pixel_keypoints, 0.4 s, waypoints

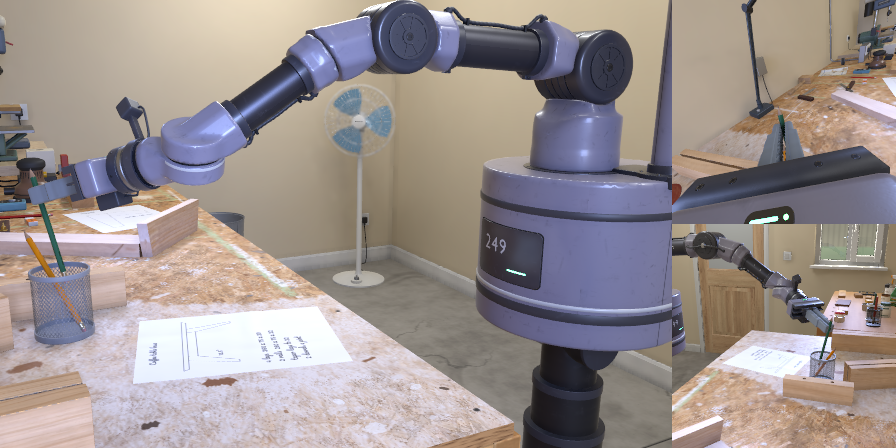R -419 -43 935, -91 20 38, 34 -21 92, 7. Camera 368, 0 -98 -22

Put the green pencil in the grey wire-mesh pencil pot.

R285484507215511510226506503
